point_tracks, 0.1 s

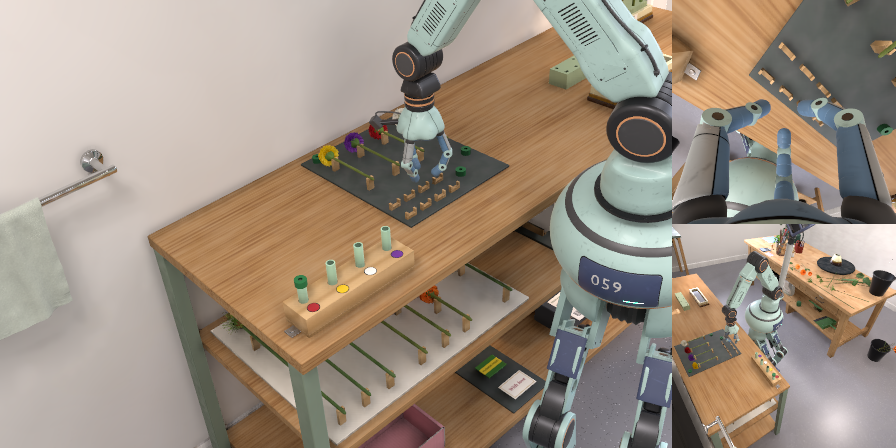R 181 -114 1655, 10 82 57, 60 -50 62, 37, tips 0 -26 147, 22 13 146, -23 14 146. Base. Camera 1001, -10 -80 -59
0: (419.1, 117.8, 1.587)
1: (413.8, 175.1, 1.638)
2: (428.2, 162.7, 1.673)
3: (0.000, -0.026, 0.147)
4: (0.022, 0.013, 0.146)
5: (-0.023, 0.014, 0.146)
base: (0.000, 0.000, 0.000)

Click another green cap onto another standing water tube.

0: (435.7, 111.2, 1.629)
1: (430.0, 167.1, 1.681)
2: (444.5, 154.8, 1.716)
3: (0.000, -0.027, 0.146)
4: (0.023, 0.014, 0.146)
